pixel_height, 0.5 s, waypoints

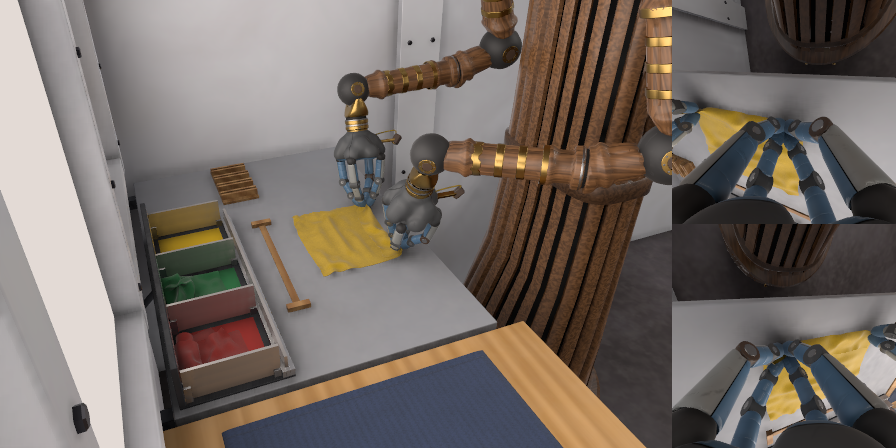R 59 763 1305, 9 94 -33, -42 -27 -87, 3, tips 0 -12 179, 12 -3 182, -1 11 180, -14 3 180. L 135 762 1108, -15 94 31, 89 26 -38, 0, tips 0 11 179, 10 2 181, 2 -8 183, -11 -3 181. Base. Camera 794, -1 54 84, 100 2 0

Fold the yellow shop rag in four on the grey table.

R365200023501500496497t500508496i483503491m501487493r513497494 L401242023501500497499t500488493i477498485m499525484r524503485 B500500500
